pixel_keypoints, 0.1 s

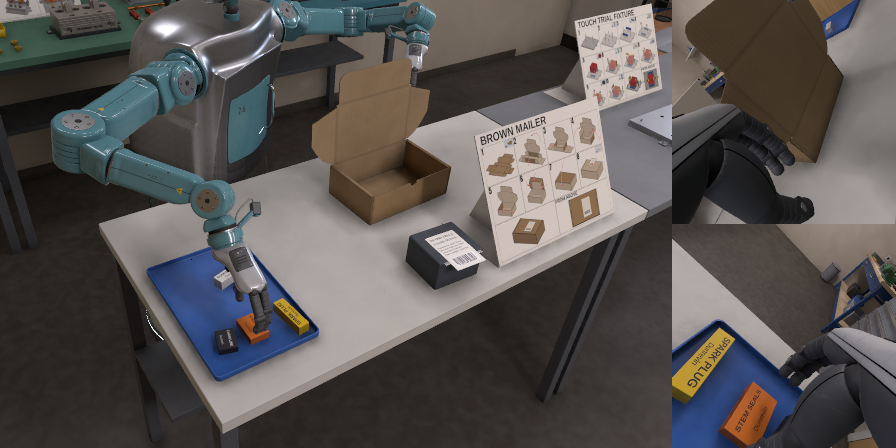R -160 162 1174, -6 80 60, 55 53 -65, 74, tips 15 2 125, 21 91 126, 4 91 126. L 198 -364 1759, -7 89 45, 8 -45 89, 36, tips 15 -21 125, 21 -72 126, 4 -72 125. Base. Camera 905, 6 -80 -60

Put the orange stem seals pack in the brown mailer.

R413568515403615515427664513t500500500i500500500m500500500 L574241500569302502569311498t500500500i500500500m500500500 B500500500
